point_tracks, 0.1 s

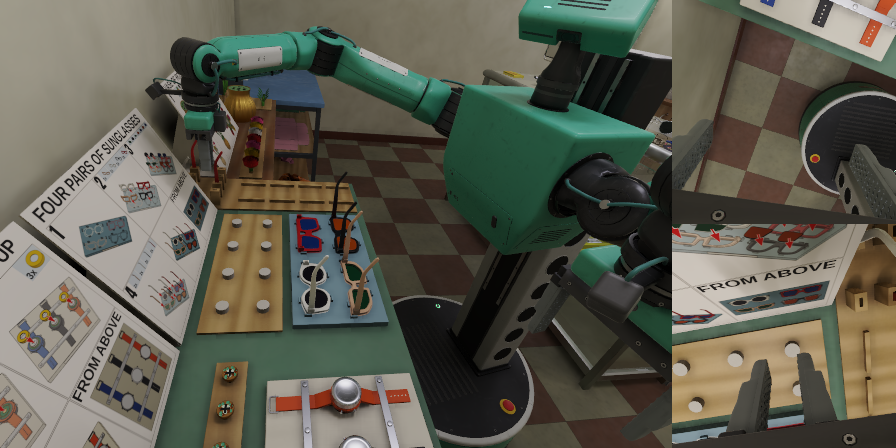R -285 -137 778, -11 82 57, -12 -58 81, 22. L 257 150 365, -11 82 57, -30 -57 76, 110. Base. Camera 524, 11 -82 -57
0: (200.6, 106.8, 0.710)
1: (204.7, 165.4, 0.761)
2: (208.0, 157.2, 0.795)
10: (654.2, 284.8, 0.297)
11: (536.0, 318.7, 0.415)
12: (642.7, 431.5, 0.316)
base: (0.000, 0.000, 0.000)

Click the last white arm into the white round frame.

0: (185.9, 101.2, 0.746)
1: (190.8, 157.3, 0.798)
2: (194.5, 149.6, 0.832)
10: (654.1, 284.5, 0.297)
11: (536.0, 318.7, 0.415)
12: (642.8, 431.3, 0.316)
